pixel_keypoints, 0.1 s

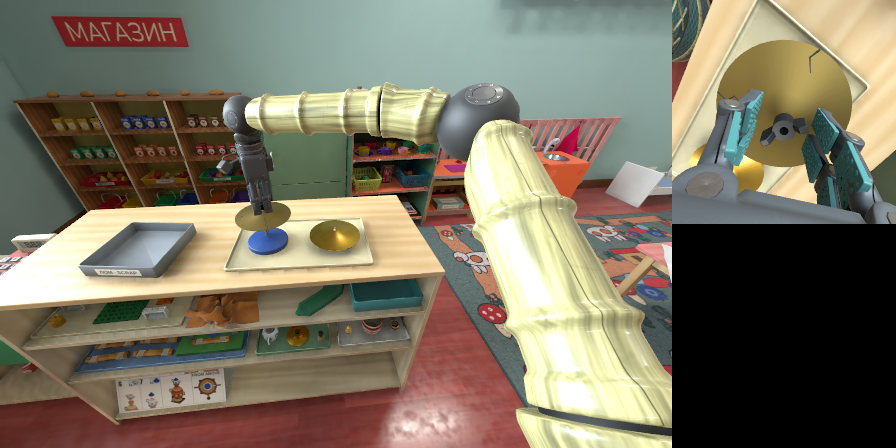R -214 -60 706, 0 83 56, -39 -52 76, 54. Base. Camera 500, 0 -82 -57

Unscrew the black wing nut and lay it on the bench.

R416406500420476497428457504 B500500500
